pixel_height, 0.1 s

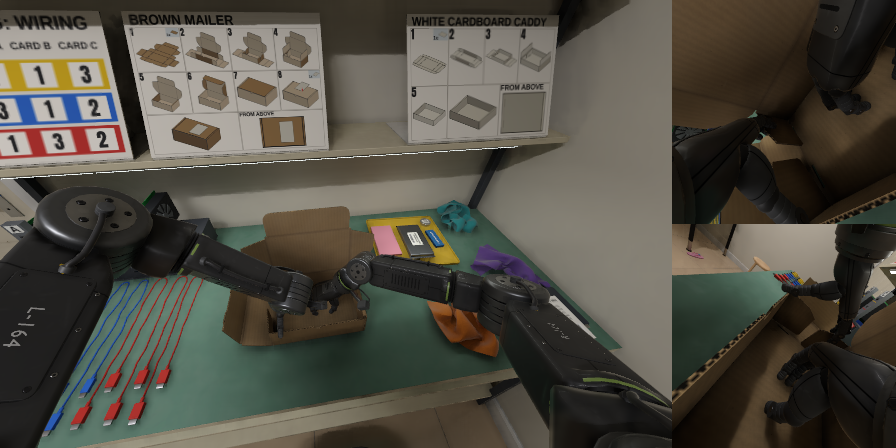R -36 613 333, -5 100 -1, -100 -5 -9, 30, tips 14 18 104, 18 61 106, 3 61 105, -11 61 102, -23 63 91. L -158 566 297, -30 92 -24, 32 -13 -94, 81, tips 13 30 91, 21 -109 91, 4 -109 92, -11 -110 89, -25 -104 72. Base. Head -8 40. Camera 629, 0 65 76, 100 0 0

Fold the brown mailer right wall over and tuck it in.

R323311009500500501501t497500500i500500500m500500500l500500500 L274309087500500501500t502498502i478507500m518504499r500500500l500499499 B500500500
